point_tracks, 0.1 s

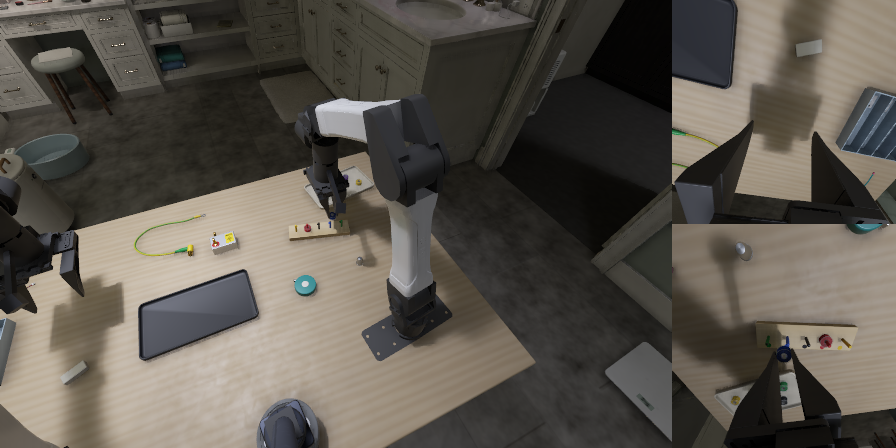R -9 -27 771, -1 63 78, -93 29 -25, 19. L -530 143 581, 0 68 74, -89 33 -31, 75. Camera 641, 0 -65 -76
0: (331.7, 176.4, 0.678)
1: (338.6, 210.0, 0.776)
2: (324.3, 214.2, 0.766)
10: (5.6, 261.7, 0.493)
11: (25.4, 309.1, 0.567)
12: (84.2, 288.8, 0.596)

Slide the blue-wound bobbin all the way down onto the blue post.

0: (331.6, 176.8, 0.678)
1: (337.6, 210.5, 0.776)
2: (325.0, 214.2, 0.768)
